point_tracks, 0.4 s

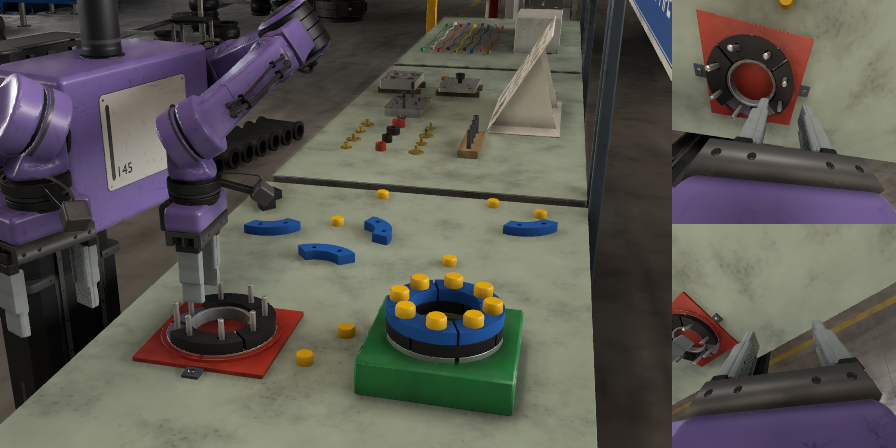R -306 91 911, 0 93 36, -62 29 -73, 76. L -180 81 1123, 0 93 37, -24 36 -90, 44. Base. Camera 595, 0 -93 -36
0: (38.4, 203.1, 0.868)
1: (89.6, 291.8, 0.946)
2: (13.3, 323.7, 0.876)
10: (194.8, 198.9, 1.079)
11: (191.0, 293.7, 1.095)
12: (209.2, 273.7, 1.152)
base: (0.000, 0.000, 0.000)

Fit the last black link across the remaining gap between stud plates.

0: (38.4, 202.8, 0.868)
1: (89.6, 291.7, 0.947)
2: (13.3, 323.5, 0.876)
10: (194.6, 199.0, 1.080)
11: (191.0, 293.8, 1.095)
12: (209.2, 273.8, 1.152)
base: (-0.005, 0.000, 0.019)
